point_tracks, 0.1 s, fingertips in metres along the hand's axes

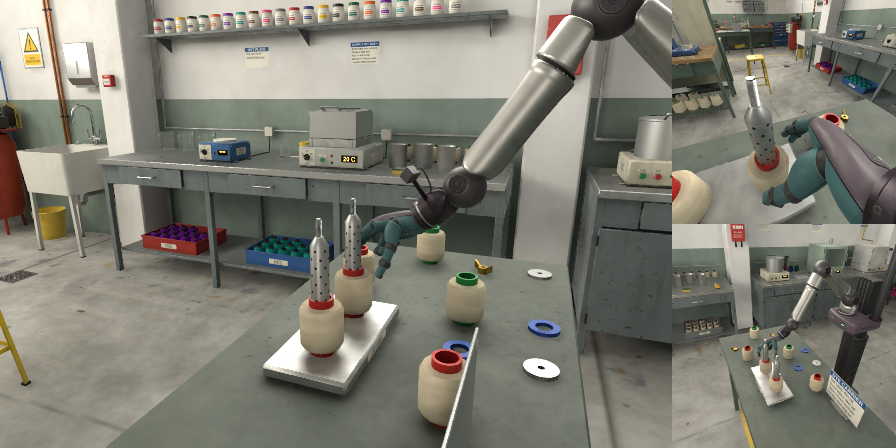R 58 76 923, -51 86 -5, -50 -25 83, 84, tips 15 -3 125, 24 97 126, 6 96 125, -10 41 58, -22 41 54. Base. Camera 456, -1 -96 -28
0: (395.8, 209.2, 0.929)
1: (380.2, 270.7, 0.880)
2: (350.7, 253.7, 0.966)
3 thumb: (0.015, -0.003, 0.125)
4 index: (0.024, 0.097, 0.126)
5 middle: (0.006, 0.096, 0.125)
6 ring: (-0.010, 0.041, 0.058)
7 little: (-0.022, 0.041, 0.054)
base: (0.000, 0.000, 0.000)

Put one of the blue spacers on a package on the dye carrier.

0: (410.8, 198.1, 0.919)
1: (395.0, 259.5, 0.871)
2: (365.1, 243.4, 0.959)
4 index: (0.024, 0.096, 0.126)
6 ring: (-0.010, 0.041, 0.062)
7 little: (-0.021, 0.040, 0.057)
